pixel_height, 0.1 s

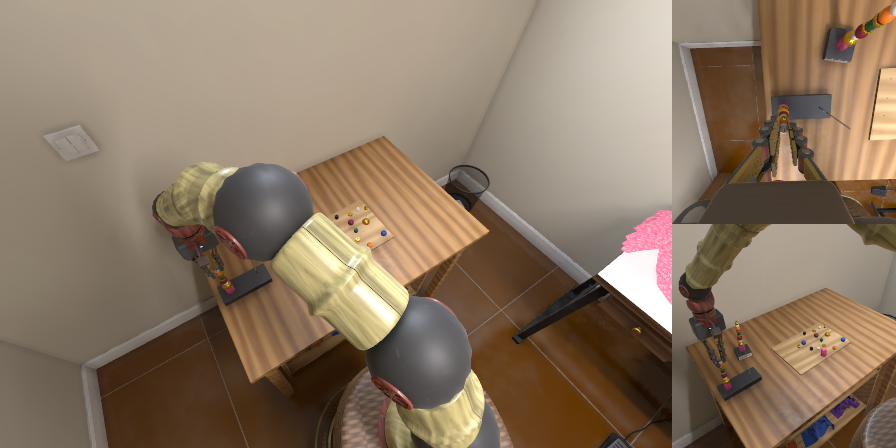R -346 794 412, 0 100 0, 84 0 54, 13. Base. Camera 977, 0 81 58, 100 -1 0

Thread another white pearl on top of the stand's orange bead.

R214267182500500500512 B500500500
